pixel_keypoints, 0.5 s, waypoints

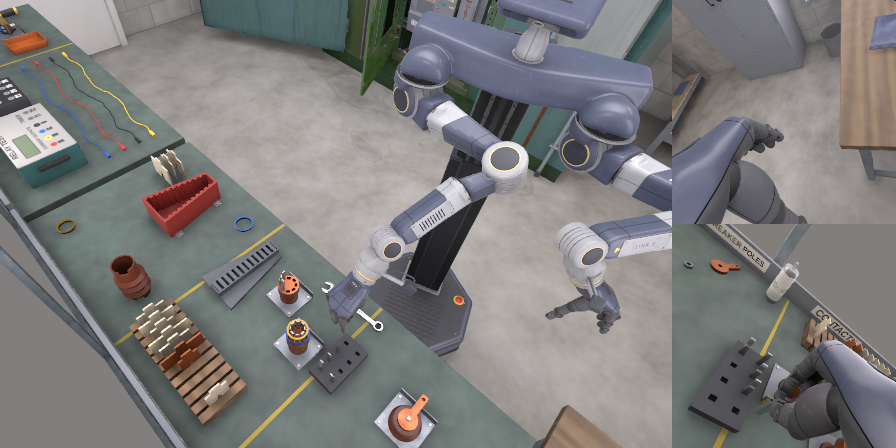R 22 240 999, -11 65 75, -70 48 -53, 0, tips 15 37 124, 17 54 126, 6 44 67, -10 40 59, -21 39 54. L 534 215 896, -15 67 72, -97 -23 1, 96, tips 15 12 123, 21 -106 124, 4 -106 125, -13 -107 122, -28 -104 102. Base. Camera 1051, 6 -62 -78

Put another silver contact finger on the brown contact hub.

R479556501479593503474605496t501511496i502489496m500501496r500501498l500501498 L773599500713634500764652500 B500500500
